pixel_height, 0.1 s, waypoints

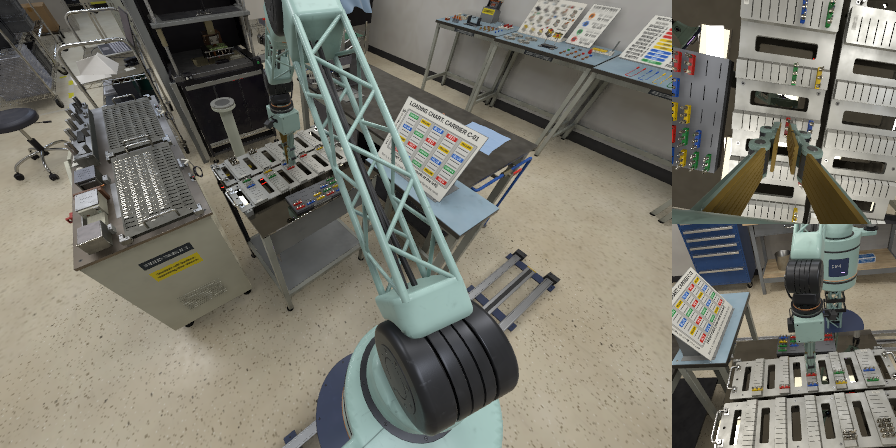R -209 707 967, 0 100 0, -62 0 79, 13. Camera 795, 0 77 64, 100 0 0

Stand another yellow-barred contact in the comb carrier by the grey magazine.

R294161102499500499500
